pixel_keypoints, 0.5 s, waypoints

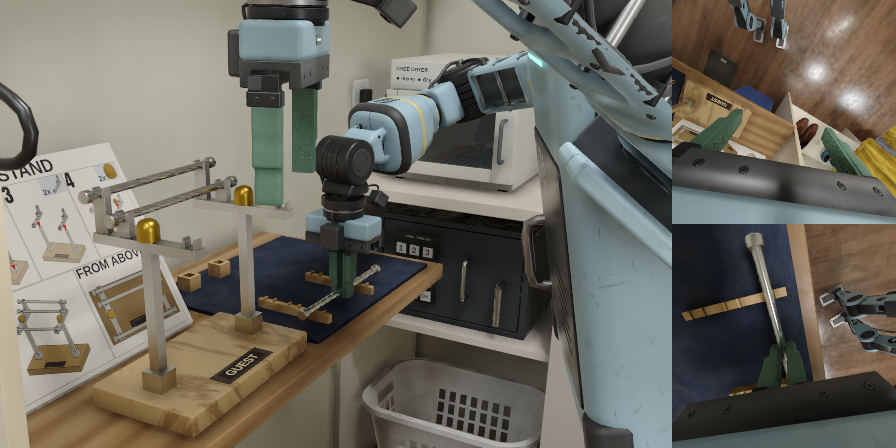R 10 103 1180, -1 96 28, 87 14 -48, 9. L -39 -42 609, -2 96 28, -17 27 -95, 110. Base. Camera 462, 2 -96 -28

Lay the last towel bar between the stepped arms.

R516387333509516336522520338 L452196500 B500500500
